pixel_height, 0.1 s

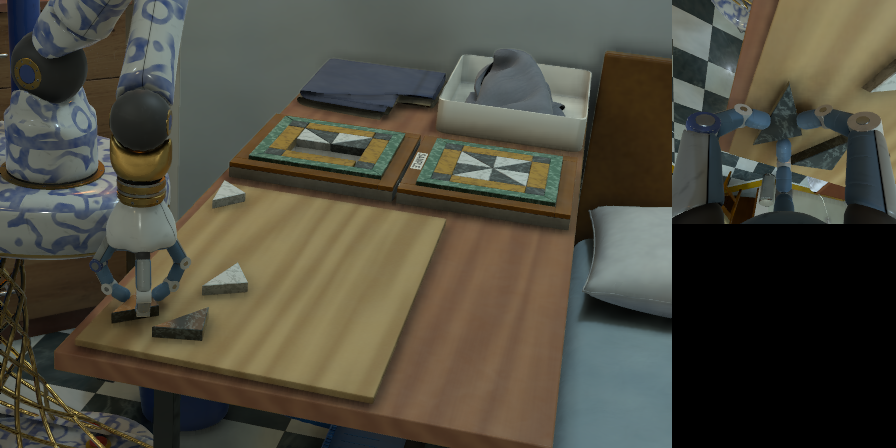R -201 698 1280, 0 100 1, 95 0 -32, 32, tips 0 -25 133, 21 12 133, -20 11 133. Base. Camera 723, 3 40 91, 100 -7 0

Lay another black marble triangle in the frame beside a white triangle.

R141298033500500500485t500505498i493496496m507496496 B500500500
